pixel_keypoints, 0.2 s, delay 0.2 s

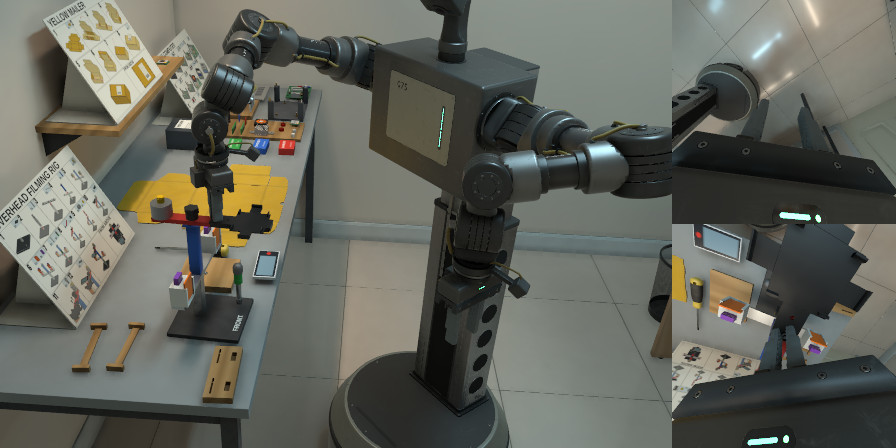R -256 -22 1442, -3 86 51, 49 46 -74, 8. L 220 186 1179, -4 86 50, -79 29 -55, 42. Base. Camera 1002, 4 -86 -50

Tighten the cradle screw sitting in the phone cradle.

R377406499376476502384490495 L634573500
